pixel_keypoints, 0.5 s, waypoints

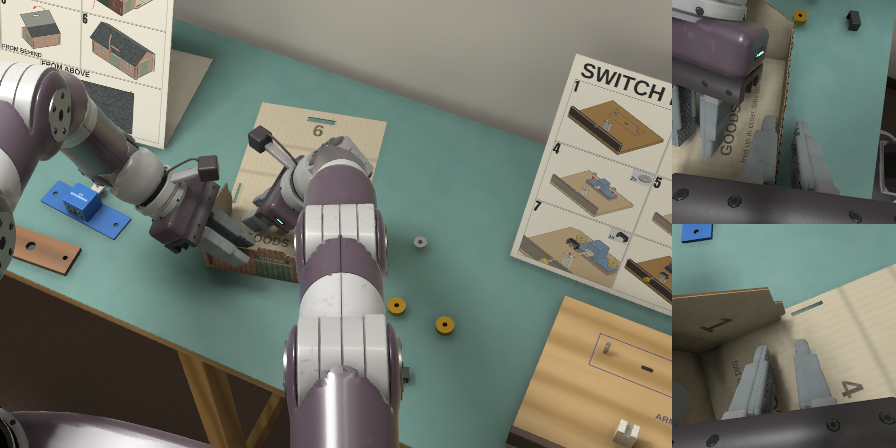R -109 -15 1444, -52 24 82, 43 -76 49, 24. L -129 34 1360, 68 53 51, -24 82 -52, 18. Base. Camera 2082, -3 -55 -84

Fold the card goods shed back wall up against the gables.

R502400444449439451461416446 L378478494442566495449529495
